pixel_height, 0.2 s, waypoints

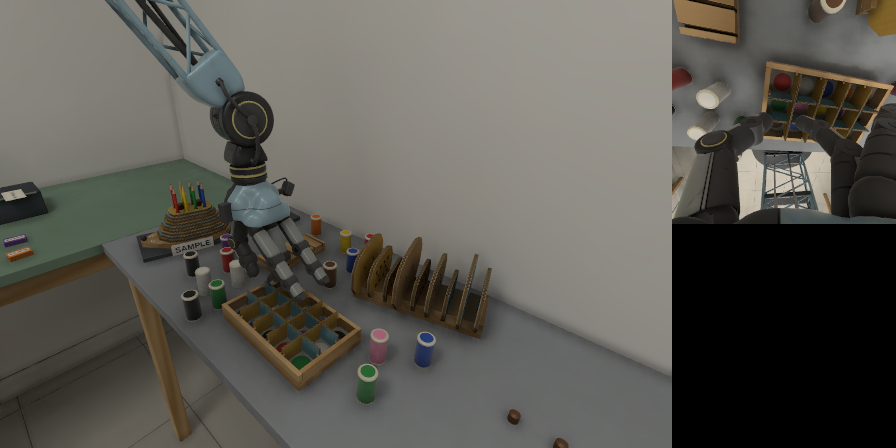R -131 384 552, 6 100 -7, 79 -9 -61, 31, tips 0 -28 176, 30 122 159, 0 26 178, -30 123 158. Base. Camera 477, 1 45 89, 100 -2 0

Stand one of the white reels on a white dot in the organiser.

R250260095496485505515t500492500i500503497m500508501r500502499 B499500500
